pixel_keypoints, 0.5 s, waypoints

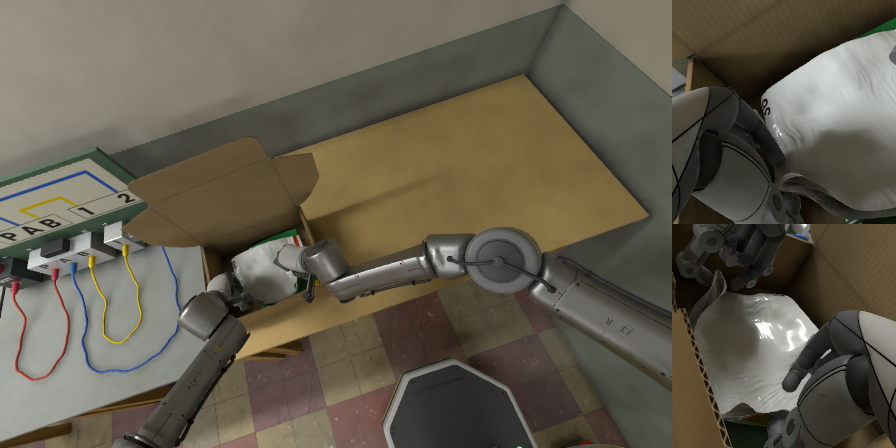R -119 139 870, 3 44 90, -89 -39 22, 14, tips 16 30 122, 18 72 124, 7 47 80, -11 43 71. L -264 202 860, 25 48 84, 47 71 -53, 14, tips 16 -30 122, 18 -72 123, 7 -47 80, -11 -43 71. Base. Camera 1693, -12 -41 -90

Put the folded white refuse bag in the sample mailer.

R447545443460572450452567449t500500500i500501500m500501499r500500500 L375582446404615445400595453t500500500i500500500m500500500r500500500 B500500500
